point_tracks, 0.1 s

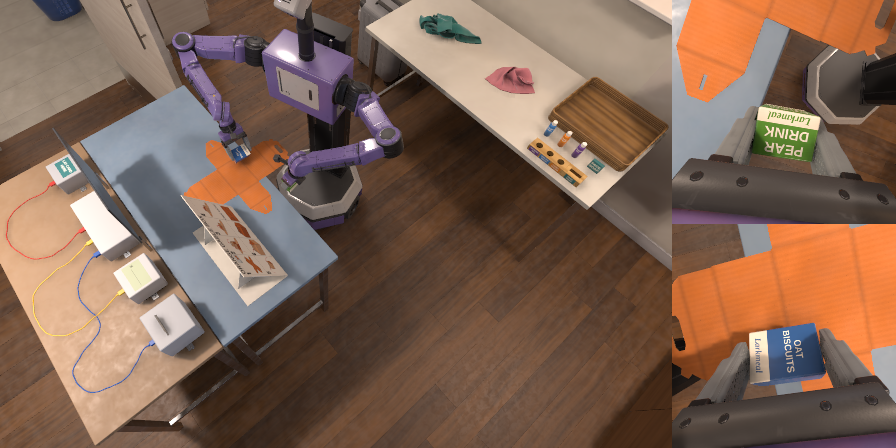R -420 -314 1831, 20 67 71, -79 54 -28, 77. L -193 -178 1742, -29 21 93, 62 -70 36, 56. Base. Camera 1574, 1 -44 -90
0: (228.6, 128.6, 1.745)
1: (248.6, 145.9, 1.845)
2: (229.6, 156.8, 1.817)
10: (294.6, 170.8, 1.631)
11: (294.6, 174.3, 1.756)
12: (282.7, 186.4, 1.729)
base: (0.000, 0.000, 0.000)

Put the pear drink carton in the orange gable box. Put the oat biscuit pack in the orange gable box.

0: (228.4, 128.5, 1.746)
1: (247.8, 146.2, 1.844)
2: (230.0, 156.4, 1.819)
10: (294.3, 170.6, 1.630)
11: (293.6, 175.0, 1.753)
12: (283.2, 185.5, 1.730)
base: (0.001, 0.000, 0.029)
